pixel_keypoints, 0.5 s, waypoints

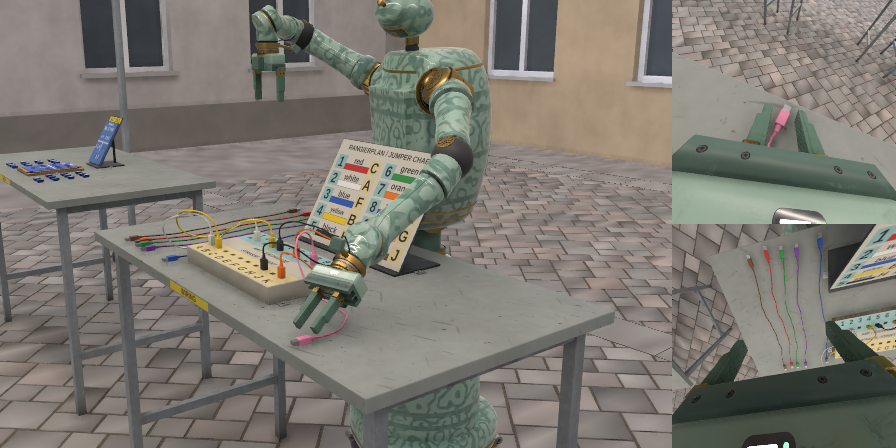R -194 -370 2147, 0 97 24, 60 19 -78, 110. L -51 183 1364, -53 69 -49, -76 -13 64, 33. Base. Camera 1395, -1 -97 -24

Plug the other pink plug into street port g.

R432246500 L506590504461656504482666504 B500500500
